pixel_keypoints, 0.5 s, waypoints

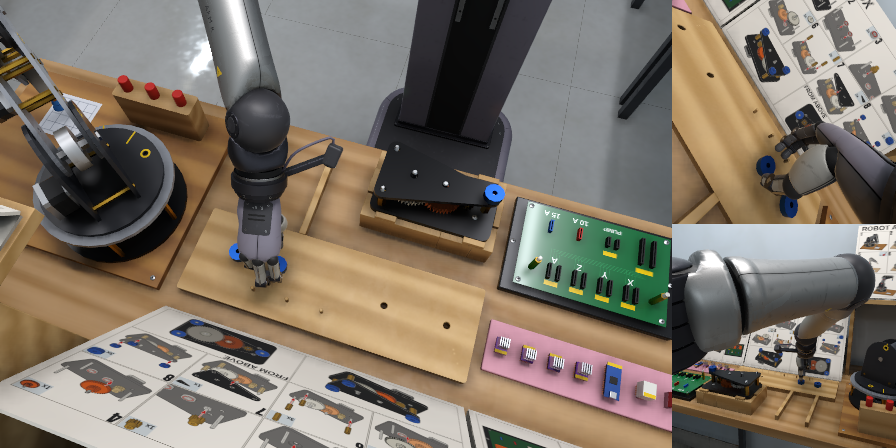R -82 47 658, 2 41 91, -11 90 -41, 31, tips 13 18 105, 20 61 105, 5 61 105, -8 34 56. Base. Camera 661, -2 -42 -91

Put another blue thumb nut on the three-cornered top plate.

R428507532444532528438587526t500500500i500500500m500500500r500500500 B500500500
